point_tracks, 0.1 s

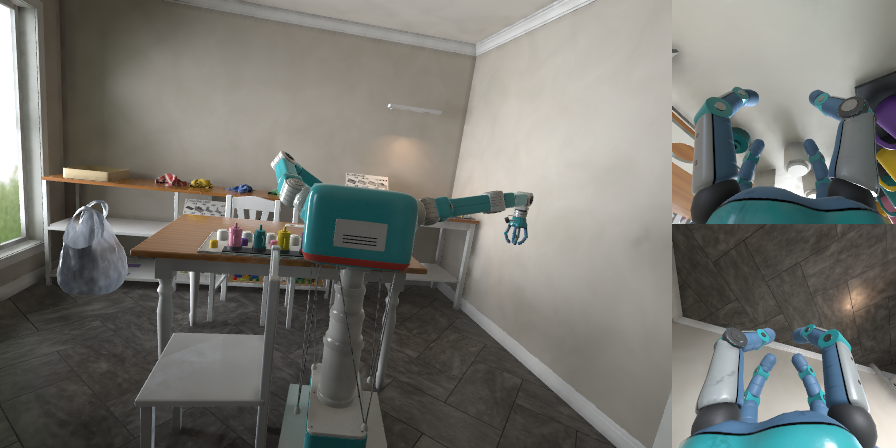R 879 87 1764, -12 98 18, 31 -13 94, 31, tips 0 -22 123, 22 0 123, 0 22 123, -22 0 123. L -75 42 1922, -11 97 19, 48 22 -85, 74, tips 0 44 123, 44 0 123, 0 -44 123, -44 0 123. Base. Camera 509, 12 -98 -19
0: (518.5, 216.9, 1.742)
1: (514.1, 241.7, 1.740)
2: (512.5, 239.8, 1.788)
3: (0.000, -0.022, 0.123)
4: (0.022, 0.000, 0.123)
5: (0.000, 0.022, 0.123)
6: (-0.022, 0.000, 0.123)
10: (323.5, 208.9, 1.899)
11: (325.1, 233.1, 1.882)
12: (317.2, 228.8, 1.961)
13: (0.000, 0.044, 0.123)
14: (0.044, 0.000, 0.123)
15: (0.000, -0.044, 0.123)
16: (-0.044, 0.000, 0.123)
base: (0.000, 0.000, 0.000)

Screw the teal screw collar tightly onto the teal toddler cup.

0: (518.5, 216.9, 1.742)
1: (514.1, 241.7, 1.739)
2: (512.5, 239.8, 1.788)
10: (323.5, 208.9, 1.899)
11: (326.2, 233.6, 1.871)
12: (316.2, 228.2, 1.972)
13: (0.000, 0.065, 0.122)
14: (0.065, 0.000, 0.122)
15: (0.000, -0.065, 0.122)
16: (-0.065, 0.000, 0.122)
